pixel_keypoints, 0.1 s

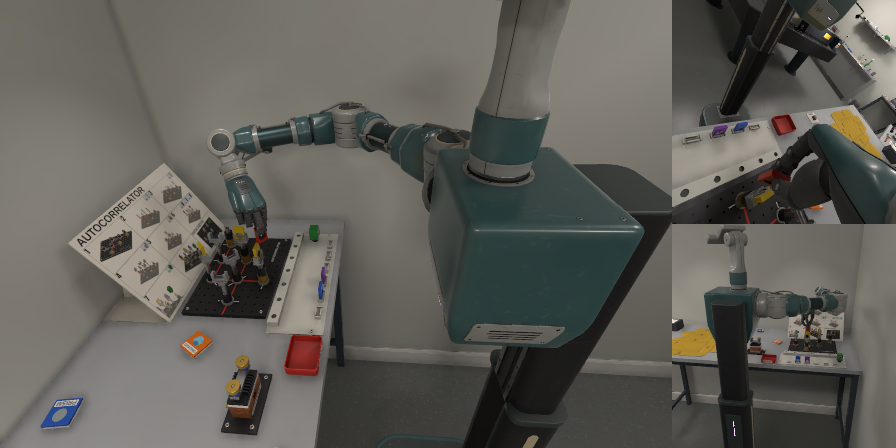R -196 10 876, 5 82 57, 54 46 -70, 3, tips 14 34 124, 24 51 126, 6 54 124, -10 42 56, -22 42 51. Base. Camera 698, -5 -82 -57

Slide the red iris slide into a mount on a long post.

R394449466404508466404514471t503514495i499496498m500495498r499501499l500500500 B500500500
